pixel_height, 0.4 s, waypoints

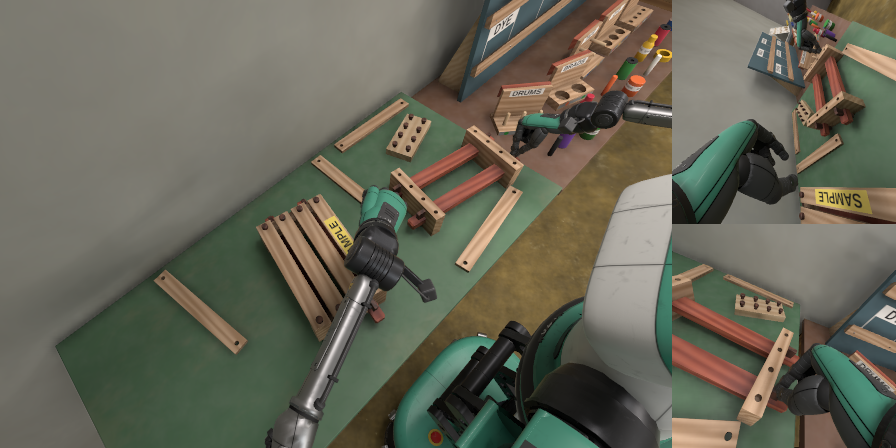R 430 743 657, -21 97 -12, -54 -1 84, 0, tips 13 45 123, 17 52 126, 6 45 63, -10 43 57, -22 42 51. L 38 598 374, -30 84 45, -57 22 -79, 12, tips 15 -28 125, 15 -66 125, 6 -43 74, -10 -40 66, -22 -39 60. Base. Camera 828, -5 85 52, 100 6 0

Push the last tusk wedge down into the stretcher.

R519146105498500499501t507531483i508463477m500499501r500500499l500500500 L372217230500500500499t500500500i500500500m500500499r500500501l500500500 B500500500
